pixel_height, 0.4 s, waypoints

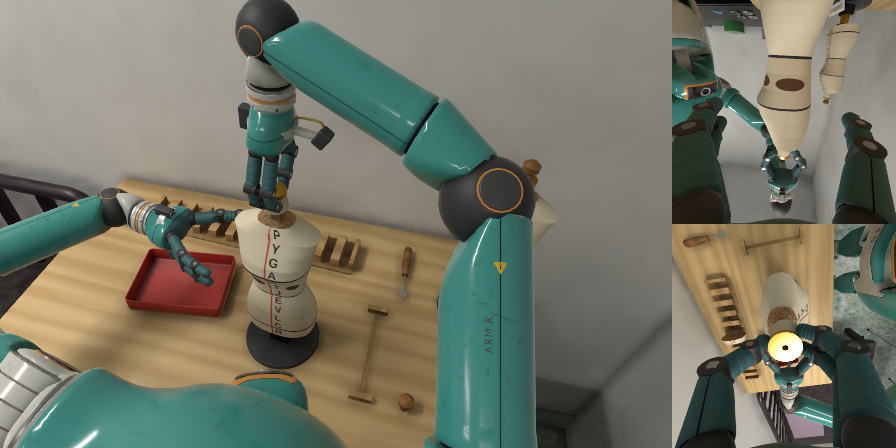R -67 442 512, -1 100 0, -34 0 -94, 28, tips 0 -23 145, 12 21 147, -12 23 147. L -161 589 540, 94 0 -35, 35 -1 94, 126, tips 0 75 145, 12 -74 147, -12 -74 147. Base. Camera 834, 3 70 71, 100 -5 0

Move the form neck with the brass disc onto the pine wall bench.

R275178416500500500485t500509497i500493498m500493498 L226244245
